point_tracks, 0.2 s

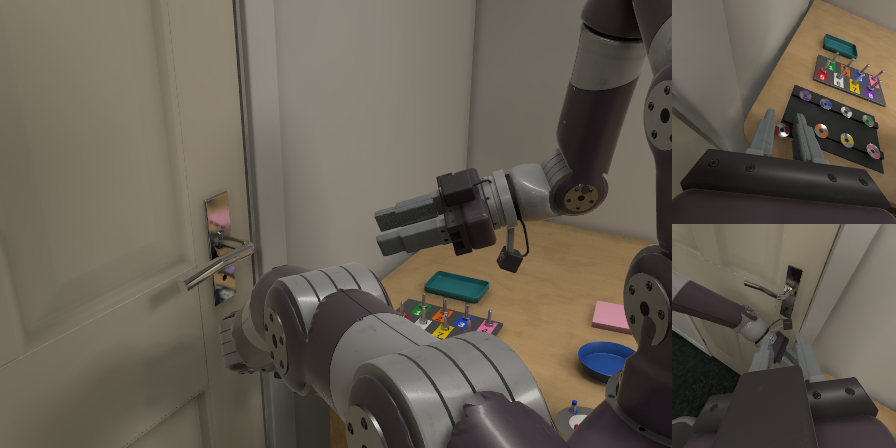R 64 9 811, -94 27 23, -1 -67 75, 34. L -22 180 971, 35 20 91, 93 6 -37, 27. Camera 560, -2 -93 -38
0: (483.4, 204.0, 0.784)
1: (388.3, 245.8, 0.791)
2: (385.4, 216.2, 0.831)
10: (285.9, 343.0, 0.861)
11: (335.0, 348.1, 0.962)
12: (305.4, 343.8, 0.979)

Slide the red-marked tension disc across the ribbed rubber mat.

10: (286.0, 344.7, 0.862)
11: (334.6, 349.6, 0.964)
12: (305.0, 345.0, 0.981)
